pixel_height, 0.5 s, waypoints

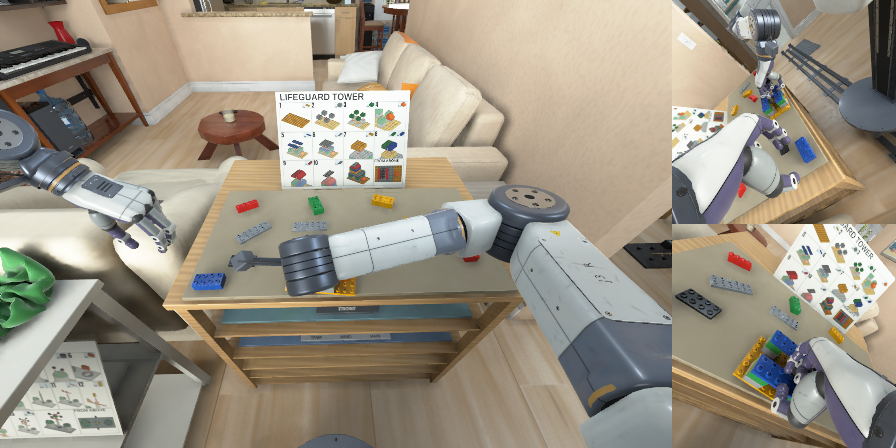R -49 465 307, -1 100 2, 4 -2 100, 8, tips 18 31 105, 18 64 106, 7 44 67, -10 41 60, -21 40 54. L -353 356 308, 0 100 0, -100 0 0, 43, tips 15 -18 124, 24 -76 126, 7 -76 125, -10 -40 66, -21 -40 59. Base. Head 0 45. Camera 521, 0 70 71, 100 0 0

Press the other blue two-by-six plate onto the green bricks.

R313276053498500499497t500500501i501496500m500500500r500500500l500500500 L148242163500500500499t500501500i501500500m500500500r500500499l500500500 B500500500
